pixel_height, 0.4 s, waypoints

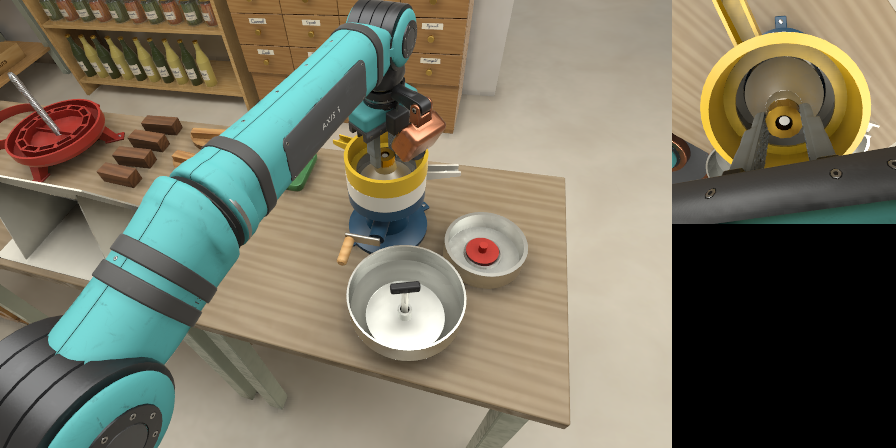R 27 513 564, 0 100 0, 80 0 60, 33. Camera 721, -9 78 62, 99 12 0

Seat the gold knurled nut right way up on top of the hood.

R384154207500558500468
